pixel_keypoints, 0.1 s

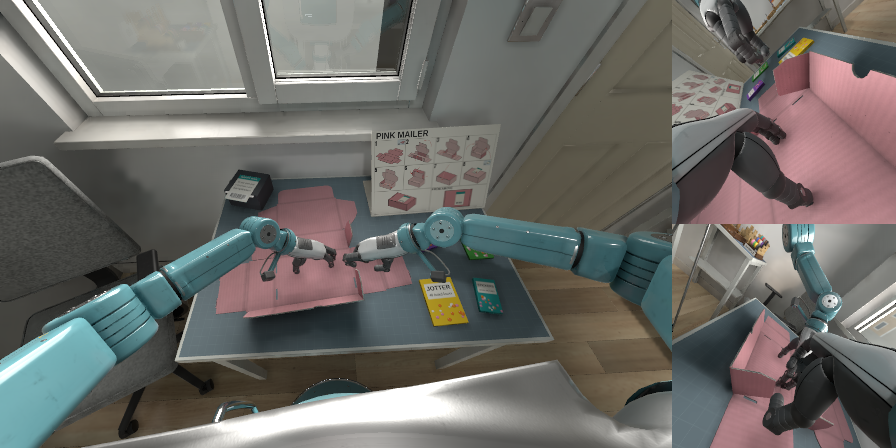R 70 110 611, -19 57 80, -98 -17 -11, 27, tips 16 17 106, 16 76 108, 6 44 74. L -63 123 706, 0 58 81, -97 20 -14, 83, tips 15 2 124, 21 -96 126, 4 -96 126. Base. Camera 654, 0 -60 -80

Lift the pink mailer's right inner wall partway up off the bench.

R560510543548549536532542539t500500500i500500500m500500500 L476536514458574505495563512t500500500i501501500m503499502 B500500500
